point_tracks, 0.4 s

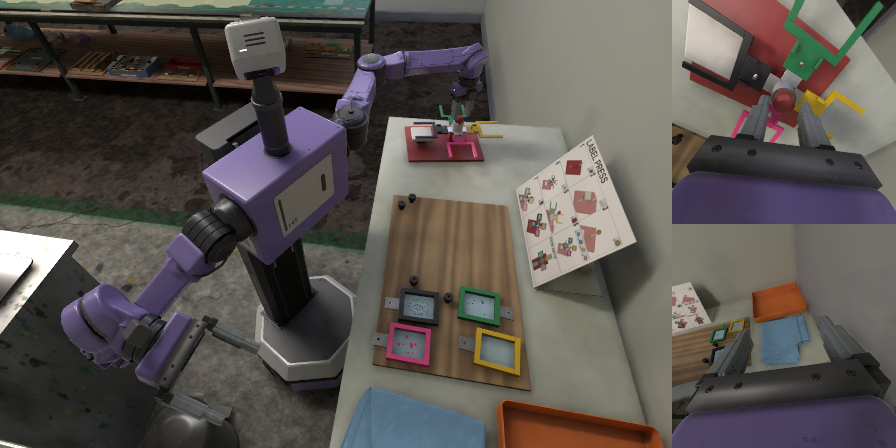R -146 225 544, 90 44 4, -33 72 -61, 94. L 460 -408 1392, 6 64 77, 95 -26 15, 42. Base. Camera 986, -5 -63 -77
0: (157.2, 343.4, 0.538)
1: (251.8, 342.9, 0.578)
2: (212.8, 420.2, 0.509)
10: (466.6, 82.5, 1.300)
11: (467.3, 110.8, 1.396)
12: (452.1, 114.4, 1.387)
base: (0.000, 0.000, 0.000)

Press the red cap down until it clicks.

0: (157.2, 343.5, 0.538)
1: (251.8, 343.0, 0.578)
2: (212.8, 420.4, 0.509)
10: (467.0, 80.8, 1.295)
11: (467.6, 109.3, 1.391)
12: (452.4, 113.0, 1.382)
